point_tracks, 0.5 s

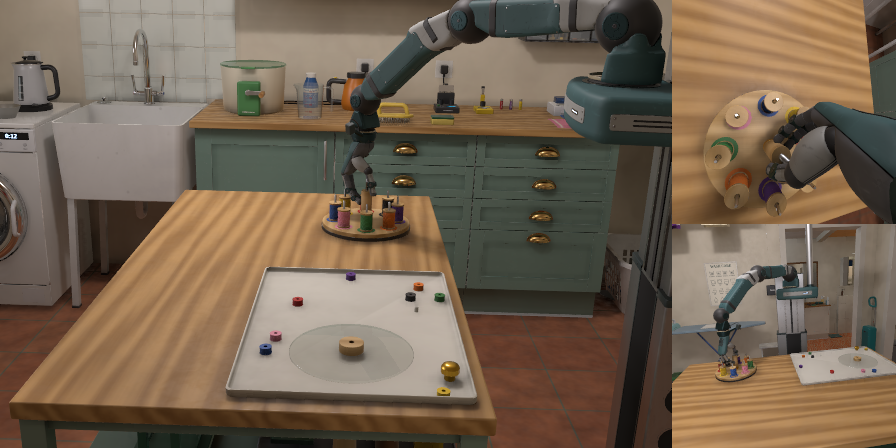R 76 -72 1939, 40 91 -13, -59 37 72, 29, tips 14 25 123, 25 68 125, 5 70 125. Base. Camera 1469, 2 -95 -31
0: (346.3, 151.4, 1.955)
1: (371.6, 190.5, 1.921)
2: (359.3, 198.2, 1.957)
3: (0.014, 0.025, 0.123)
4: (0.025, 0.068, 0.125)
5: (0.005, 0.070, 0.125)
base: (0.000, 0.000, 0.000)

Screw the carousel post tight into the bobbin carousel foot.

0: (374.1, 151.3, 1.975)
1: (364.8, 192.1, 1.923)
2: (367.2, 197.3, 1.954)
3: (0.019, 0.056, 0.113)
4: (0.022, 0.052, 0.120)
5: (0.005, 0.052, 0.118)
